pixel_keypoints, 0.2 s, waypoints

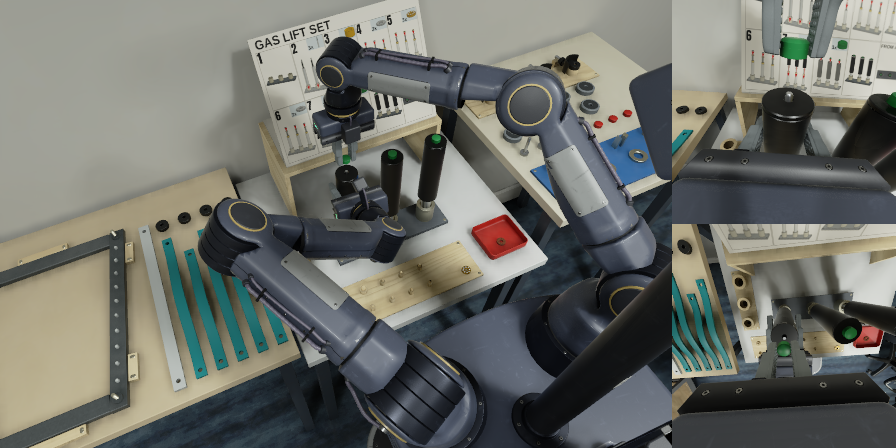R 21 -142 982, 5 59 81, 92 -35 20, 19. L 20 -89 1076, -32 -54 78, 94 -31 17, 50. Base. Camera 1051, -5 -59 -81

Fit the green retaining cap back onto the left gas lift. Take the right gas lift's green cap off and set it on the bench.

R507340514505408515514403511 L527481500520434500496446501 B500500500
